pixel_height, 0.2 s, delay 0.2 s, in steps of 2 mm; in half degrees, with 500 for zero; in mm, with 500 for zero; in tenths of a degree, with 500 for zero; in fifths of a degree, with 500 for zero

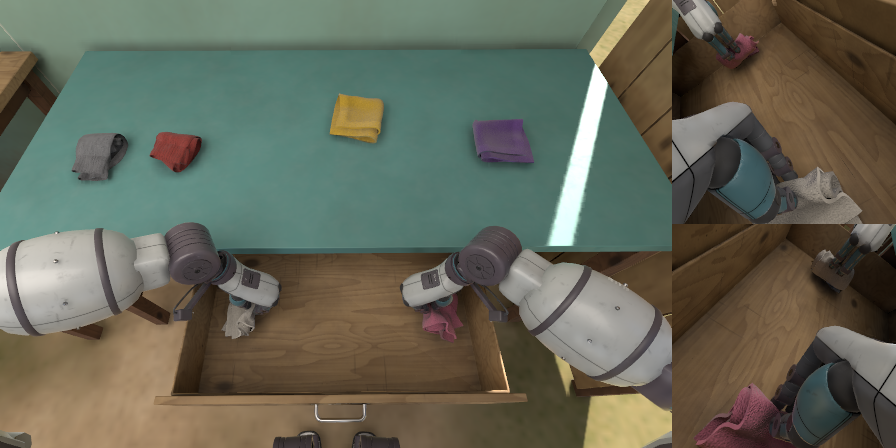R 212 772 220, 25 97 0, -97 25 2, 5, tips 21 36 154, 30 61 154, 6 64 156. L -189 764 217, -23 97 0, -97 -23 0, 4, tips 20 -39 154, 31 -63 155, 5 -63 155. Base. Head 0 60. Camera 1439, 0 87 50, 100 0 0

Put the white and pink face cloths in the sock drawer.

R411306322500500500495t503525493i499488495m501491495 L267307325500500500496t503475492i498513495m501507497 B500500500 E500501
